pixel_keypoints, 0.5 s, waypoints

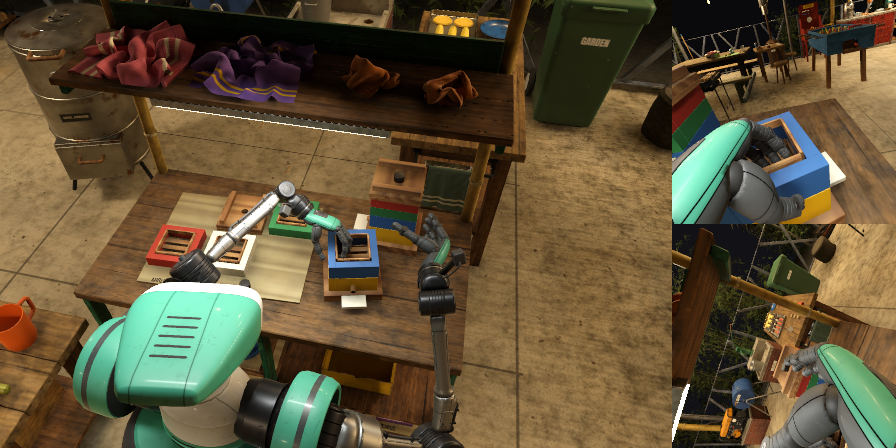R 179 -3 1188, -54 -68 49, 76 -15 63, 96, tips 15 -12 123, 21 106 124, 4 106 125, -13 107 122, -28 104 102. L -9 86 1465, 18 93 31, -98 13 17, 44, tips 15 -17 124, 21 -76 125, 4 -76 125, -13 -76 122, -27 -80 109. Base. Camera 1264, 0 -68 -73

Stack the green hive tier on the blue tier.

R611552500 L486470489483533489505529489t500500500i500499500m500500500r500500500l500501500 B500500500
